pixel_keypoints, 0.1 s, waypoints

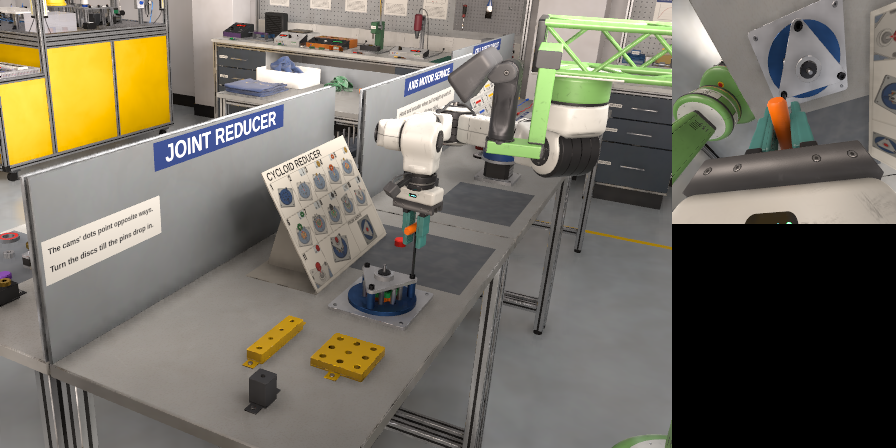R 170 34 1479, -4 93 36, -81 -24 53, 21. Base. Camera 1570, 4 -93 -36

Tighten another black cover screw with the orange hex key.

R581443502579524503574519500 B500500500
